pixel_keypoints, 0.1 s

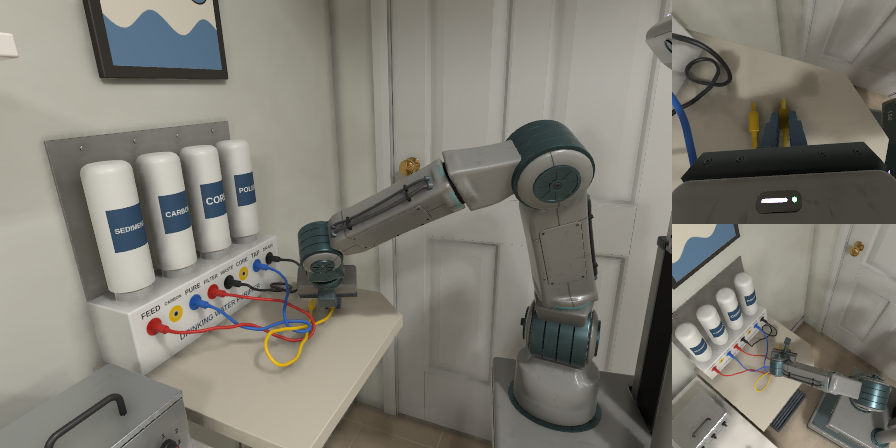R -8 165 856, 8 56 82, 100 -4 -7, 12. Base. Camera 424, -6 -95 -29

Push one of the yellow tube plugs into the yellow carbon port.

R491569495492609495504609495 B500500500
